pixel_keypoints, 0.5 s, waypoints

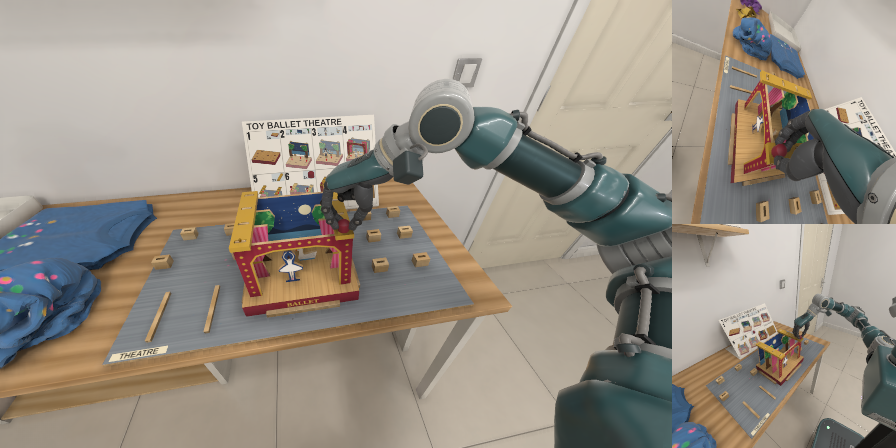R 16 -3 440, -4 76 65, -93 -26 24, 12, tips 13 34 124, 24 62 125, 6 60 124, -10 43 56, -22 42 51. Base. Head -17 40. Camera 501, 0 -77 -64

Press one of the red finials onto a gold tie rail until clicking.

R512408508513502508503497501t504526489i498488496m499487495r500500500l501499501 B500499500 E504501
